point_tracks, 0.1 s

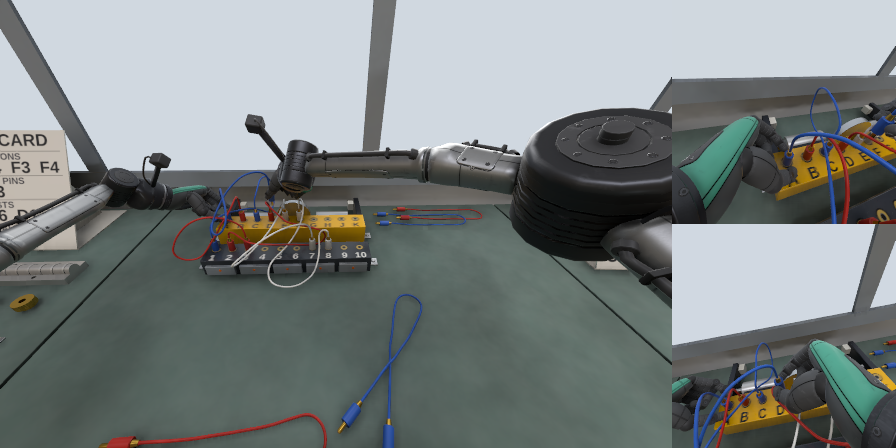R -154 -76 583, -65 43 63, 38 -53 75, 3, tips 15 34 124, 16 59 126, 7 45 64, -10 43 57, -22 41 52. L -293 -23 639, 67 60 44, 4 57 -82, 14, tips 16 -26 124, 15 -68 125, 6 -42 67, -10 -41 60, -22 -39 53. Base. Camera 428, 1 -81 -58
0: (299.0, 162.6, 0.508)
1: (268.8, 193.6, 0.575)
2: (274.3, 189.5, 0.592)
3: (0.015, 0.034, 0.124)
4: (0.016, 0.059, 0.126)
5: (0.007, 0.045, 0.064)
6: (-0.010, 0.043, 0.057)
7: (-0.022, 0.041, 0.052)
10: (181.9, 184.4, 0.586)
11: (222.6, 218.0, 0.625)
12: (227.0, 211.1, 0.653)
13: (0.016, -0.026, 0.124)
14: (0.015, -0.068, 0.125)
15: (0.006, -0.042, 0.067)
16: (-0.010, -0.041, 0.060)
17: (-0.022, -0.039, 0.053)
base: (0.000, 0.000, 0.000)

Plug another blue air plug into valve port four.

0: (299.0, 162.7, 0.508)
1: (269.2, 193.4, 0.576)
2: (274.0, 189.9, 0.591)
3: (0.016, 0.041, 0.122)
4: (0.016, 0.052, 0.124)
5: (0.007, 0.045, 0.063)
7: (-0.021, 0.041, 0.051)
10: (181.8, 184.3, 0.586)
11: (222.5, 218.0, 0.625)
12: (226.9, 211.0, 0.653)
13: (0.015, -0.026, 0.124)
15: (0.006, -0.042, 0.071)
16: (-0.011, -0.041, 0.062)
17: (-0.021, -0.039, 0.056)
